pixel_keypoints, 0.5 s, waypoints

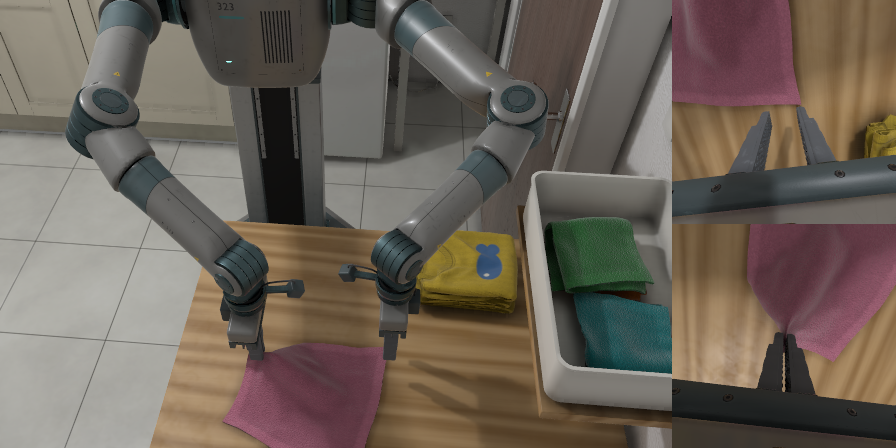R -146 236 1276, 2 65 76, -9 76 -64, 4. L 103 229 1310, 1 68 74, 9 -73 67, 36. Base. Camera 1184, -1 -68 -74

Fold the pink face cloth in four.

R414629492422674492421688494 L556622500 B500500500
